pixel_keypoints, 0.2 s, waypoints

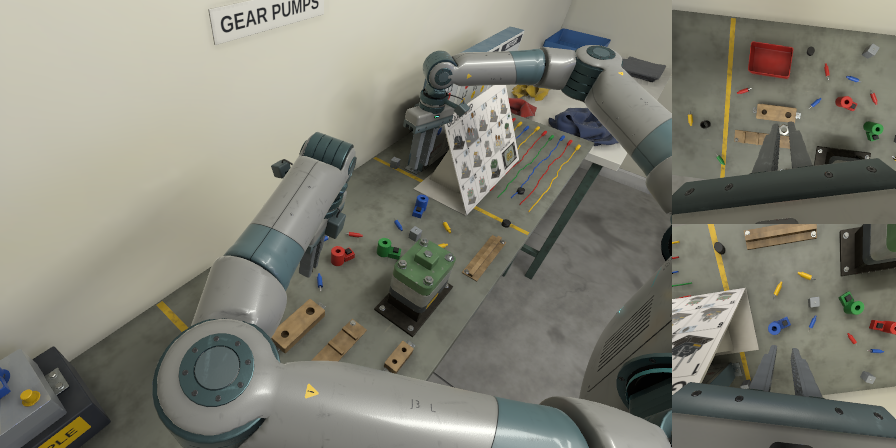R 234 -174 1074, -4 72 69, -84 35 -41, 27. L -53 82 750, -16 68 72, 43 -61 67, 16. Base. Camera 777, 4 -72 -69

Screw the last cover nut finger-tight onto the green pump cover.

R590349500587403500575410500 L570465537553525523553536537 B500499500
